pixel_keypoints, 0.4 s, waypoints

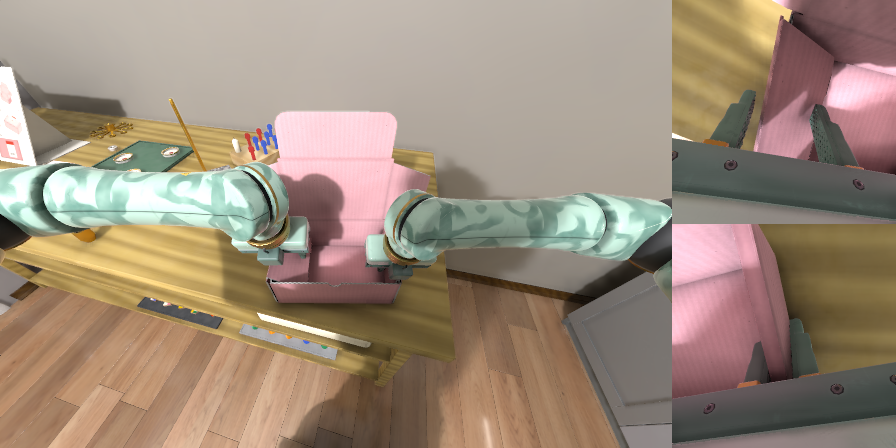R 107 89 477, -1 43 90, 100 2 1, 13. L -99 57 448, 1 40 92, 100 0 -1, 56. Base. Head 0 46. Camera 428, 0 -70 -72

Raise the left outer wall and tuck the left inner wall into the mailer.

R563539522542563519555563519 L431523563459553548434552547 B500500500 E500500
